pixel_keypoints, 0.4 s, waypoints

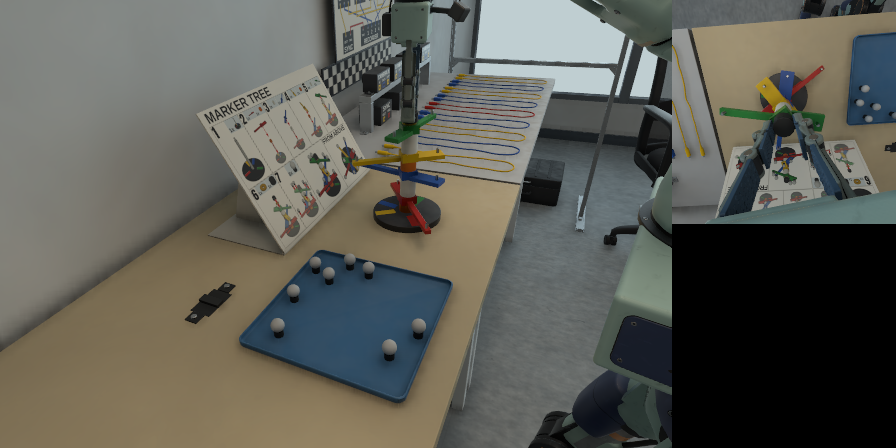R 139 -221 849, 5 86 52, -27 51 -82, 30. Base. Camera 491, -5 -86 -51

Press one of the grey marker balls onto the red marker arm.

R574225500574318505570332494 B500500500
